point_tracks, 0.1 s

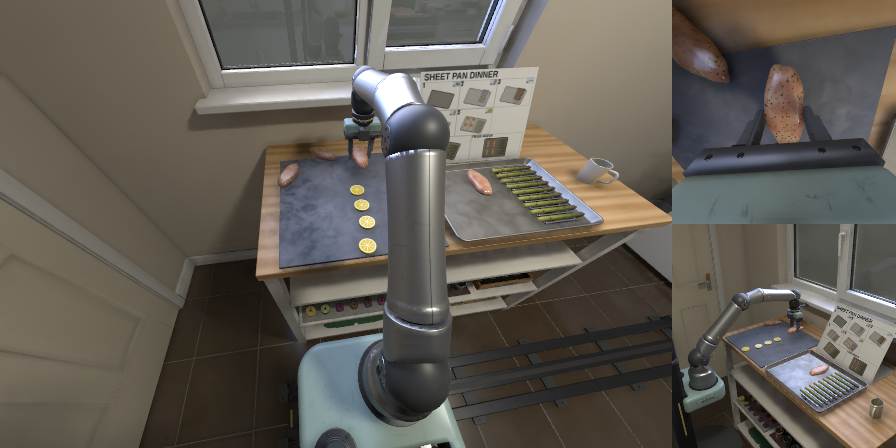R 83 -241 780, 1 63 77, 100 -8 6, 54. Base. Head -8 51. Camera 518, 0 -63 -77
0: (361.7, 119.7, 0.687)
1: (348.1, 154.5, 0.778)
2: (369.2, 153.2, 0.782)
base: (0.000, 0.000, 0.000)
head: (-0.147, 0.885)

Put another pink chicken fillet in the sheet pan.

0: (368.6, 116.3, 0.670)
1: (354.3, 151.3, 0.764)
2: (375.2, 151.9, 0.761)
